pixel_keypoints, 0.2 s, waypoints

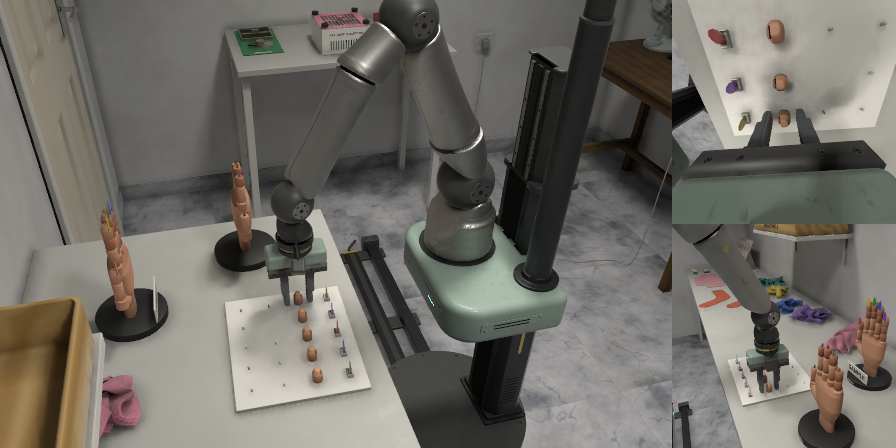R -75 142 1216, 1 82 58, -98 13 -17, 34. Camera 841, 0 -82 -58

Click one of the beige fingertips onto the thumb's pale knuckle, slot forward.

R459534500467605498456608502
